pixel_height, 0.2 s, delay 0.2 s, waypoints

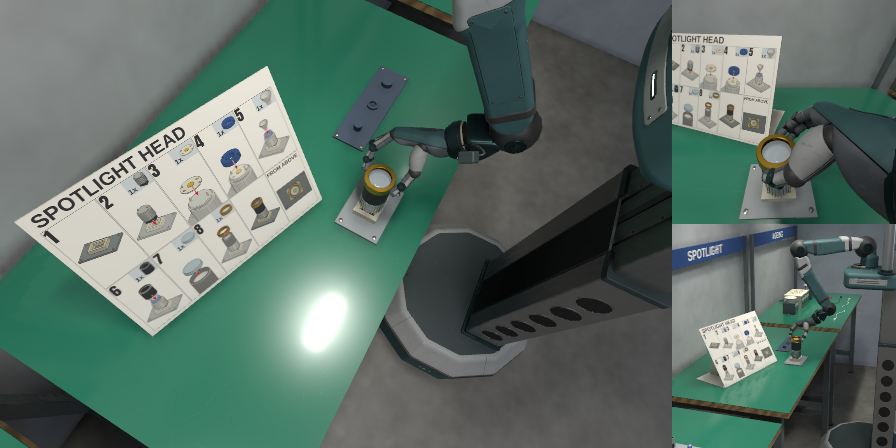R 135 624 370, -48 77 -42, -65 0 76, 53, tips 14 11 124, 24 79 125, 6 79 125. Camera 757, 7 92 40, 100 -8 0

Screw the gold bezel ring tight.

R381175132493506508486t502511499i499496500m500495499
